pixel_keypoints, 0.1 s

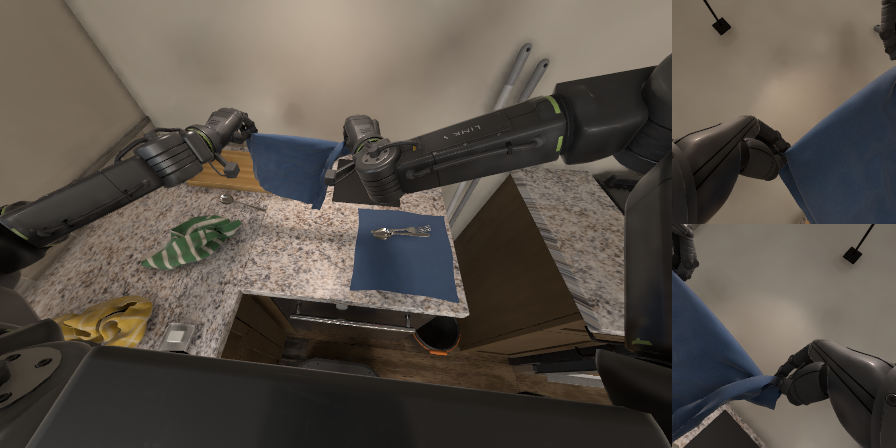R 31 -183 504, -9 -7 99, -11 -99 -8, 0, tips 15 45 100, 19 50 107, 2 43 104, -10 41 103, -24 42 92. L -196 -202 518, 19 -6 98, -23 97 10, 0, tips 10 -49 98, 20 -44 104, 2 -52 105, -11 -44 102, -24 -45 92. Base. Head 6 54. Camera 1541, 0 -58 -81

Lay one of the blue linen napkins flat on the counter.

R523346498t502520486i497476489m502493496l500500500 L379338513416377509418365510t507485490i497515493m502511496r500500500l500499500 B500500500
